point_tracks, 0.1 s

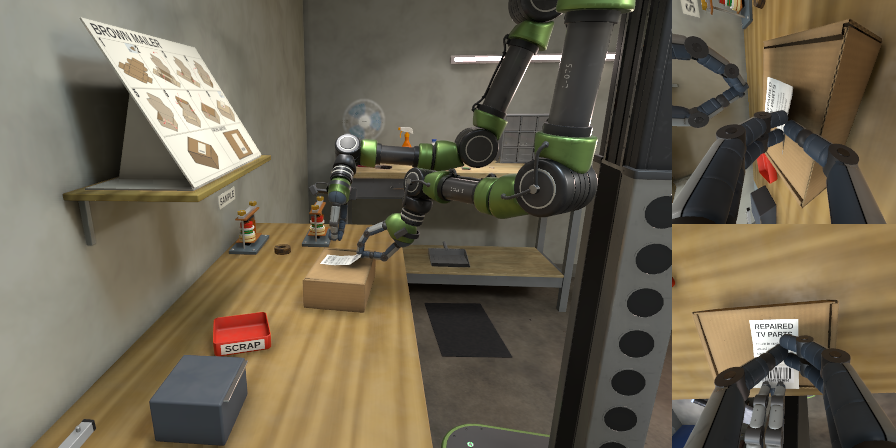R -2 29 1163, -10 98 17, 19 -15 97, 0, tips 0 -4 145, 12 4 147, -12 6 146. L 73 71 1130, -81 50 32, 56 82 12, 0, tips 0 8 145, 12 -4 146, -12 -6 146. Base. Camera 498, -1 -96 -28
0: (338.6, 189.8, 1.143)
1: (333.5, 234.4, 1.153)
2: (334.9, 233.1, 1.173)
3: (0.000, -0.004, 0.145)
4: (0.012, 0.004, 0.147)
5: (-0.012, 0.006, 0.146)
10: (401.8, 227.4, 1.091)
11: (364.9, 253.0, 1.132)
12: (360.7, 246.8, 1.129)
13: (0.000, 0.008, 0.145)
14: (0.012, -0.004, 0.146)
15: (-0.012, -0.006, 0.146)
base: (0.000, 0.000, 0.000)

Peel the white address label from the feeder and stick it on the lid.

0: (339.4, 205.2, 1.127)
1: (335.4, 250.4, 1.138)
2: (336.8, 248.8, 1.157)
3: (0.000, -0.003, 0.144)
4: (0.012, 0.001, 0.146)
5: (-0.012, 0.005, 0.146)
10: (397.2, 223.9, 1.092)
11: (365.7, 255.1, 1.134)
12: (360.5, 249.6, 1.132)
13: (0.000, -0.001, 0.141)
14: (0.012, 0.004, 0.143)
15: (-0.012, 0.000, 0.144)
